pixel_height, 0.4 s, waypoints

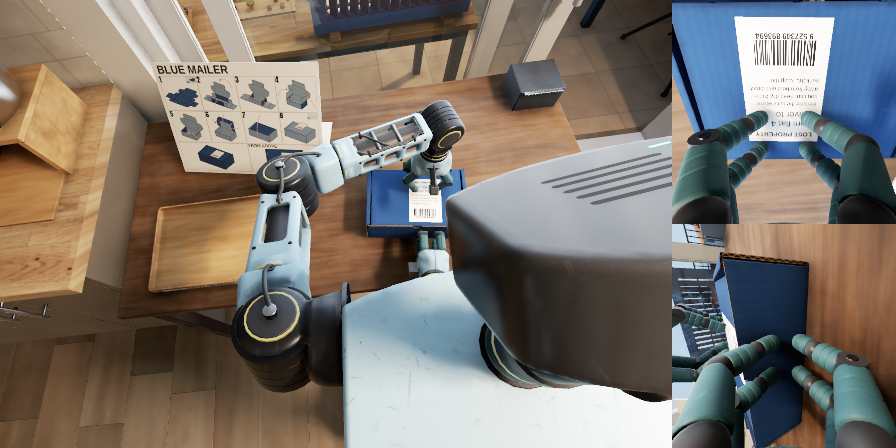R 142 816 306, 6 50 86, -4 86 -50, 11, tips 19 -12 130, 19 16 131, -19 16 131, -19 -11 129. L 142 765 436, 0 100 4, -100 0 7, 30, tips 19 24 130, 19 -23 130, -19 -24 131, -19 24 131. Base. Camera 859, -9 91 40, 100 10 0

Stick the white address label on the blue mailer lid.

R427236042501500500507t500492503i500501499m500500500r500491503 L424198089498497500499t500500500i500500501m500502500r500497500 B500500500
